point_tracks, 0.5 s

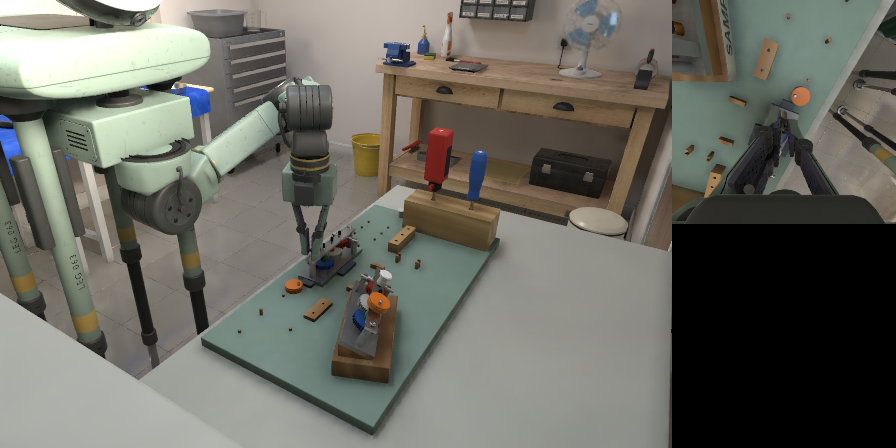R -44 38 853, -1 88 47, -99 -9 14, 8. Base. Camera 1384, 1 -88 -47
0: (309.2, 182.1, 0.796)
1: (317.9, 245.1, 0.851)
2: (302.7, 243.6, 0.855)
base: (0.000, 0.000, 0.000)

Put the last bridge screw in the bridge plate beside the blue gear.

0: (310.4, 185.6, 0.798)
1: (315.9, 247.9, 0.854)
2: (304.9, 246.6, 0.857)
